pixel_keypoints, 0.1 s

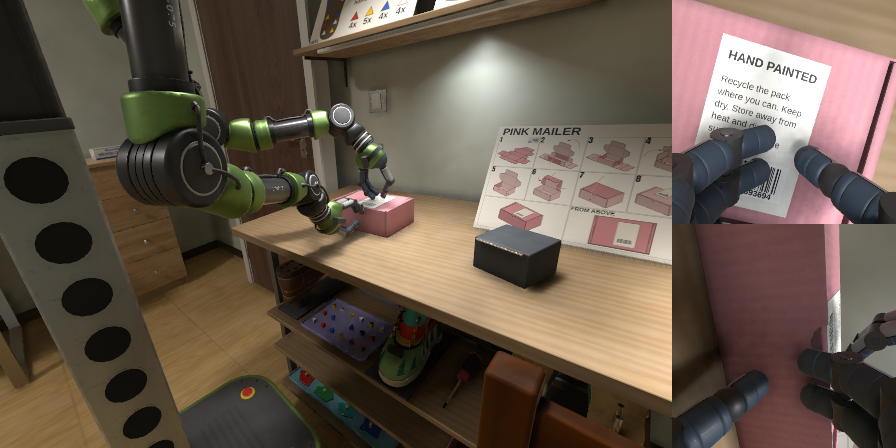R 60 -20 909, 67 -3 74, 12 -98 -15, 17, tips 0 -18 145, 12 17 146, -12 17 146. L 127 -92 933, 25 82 51, 83 9 -56, 12, tips 0 15 145, 12 -14 146, -12 -15 147. Base. Camera 1147, -9 -93 -36

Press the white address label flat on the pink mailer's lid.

R491489500519499501520477499t500500500i500500500m500500500 L534393538546447541538446535t500501500i500500500m500500500 B500500500
